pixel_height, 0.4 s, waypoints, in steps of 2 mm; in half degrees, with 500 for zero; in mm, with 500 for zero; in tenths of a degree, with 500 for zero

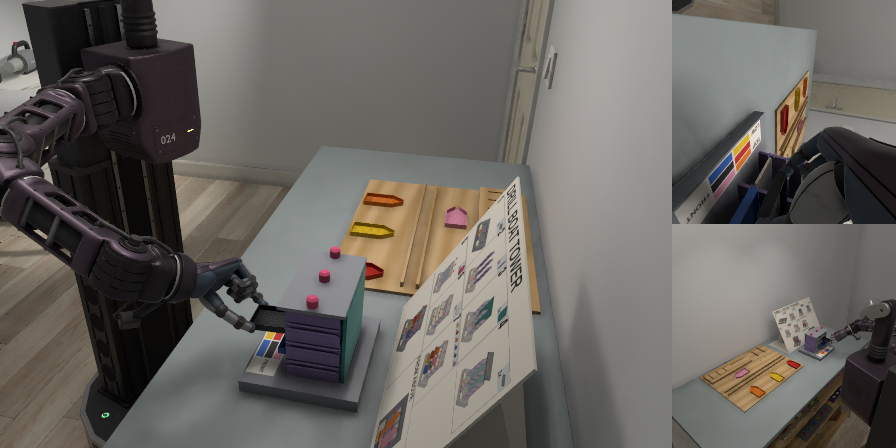R -110 506 676, 76 63 -16, 21 -2 98, 27, tips 13 12 104, 13 66 105, 6 38 53, -9 36 47, -18 35 43. Base. Camera 1419, 1 47 88, 100 -1 0

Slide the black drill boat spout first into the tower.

R279317456500500502485t501513498i501488498m500500501r501499501l500500500 B500500500
